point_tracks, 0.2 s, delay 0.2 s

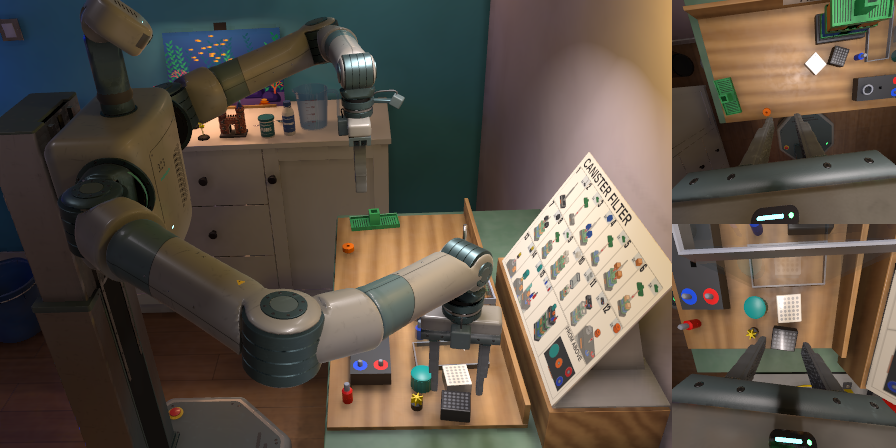R 215 284 1120, 5 85 52, 98 5 -18, 66. L 57 -96 1438, 5 85 52, 1 52 -85, 38. Base. Camera 1720, -5 -85 -52
0: (459.2, 331.4, 1.058)
1: (431.4, 380.7, 1.128)
2: (480.7, 385.3, 1.112)
10: (358.0, 132.3, 1.376)
11: (360.4, 187.1, 1.413)
12: (359.2, 175.2, 1.463)
base: (0.000, 0.000, 0.000)

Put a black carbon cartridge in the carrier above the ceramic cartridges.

0: (458.5, 344.5, 1.072)
1: (431.0, 392.3, 1.143)
2: (479.7, 397.1, 1.127)
10: (357.9, 132.3, 1.376)
11: (360.3, 187.1, 1.413)
12: (359.2, 175.2, 1.463)
